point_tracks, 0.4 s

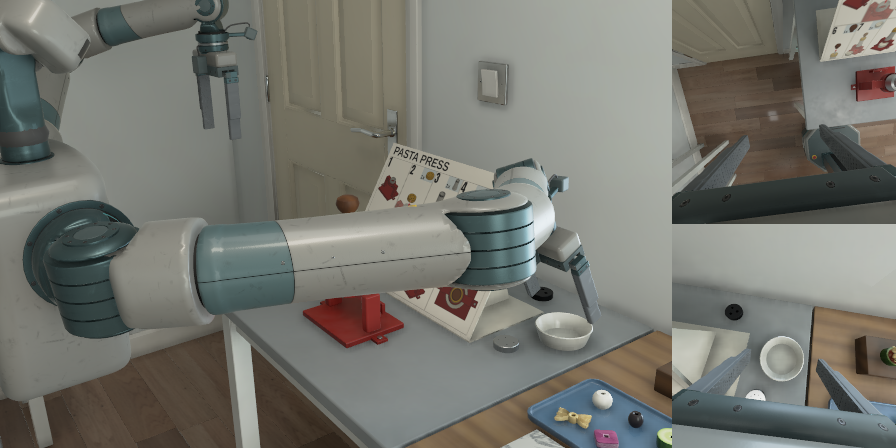R 390 132 1229, 41 74 53, 54 27 -80, 120. L -250 -209 1549, 4 94 34, 54 27 -80, 128. Base. Camera 651, -4 -94 -35
0: (542.8, 249.3, 1.165)
1: (529.8, 285.6, 1.285)
2: (594.2, 314.3, 1.173)
10: (214.8, 71.6, 1.507)
11: (235.0, 132.9, 1.490)
12: (206.8, 122.0, 1.608)
base: (0.000, 0.000, 0.000)

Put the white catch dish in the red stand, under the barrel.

0: (545.7, 254.1, 1.176)
1: (533.7, 288.5, 1.296)
2: (598.1, 317.0, 1.185)
10: (214.8, 71.5, 1.508)
11: (234.9, 132.8, 1.490)
12: (206.7, 122.0, 1.608)
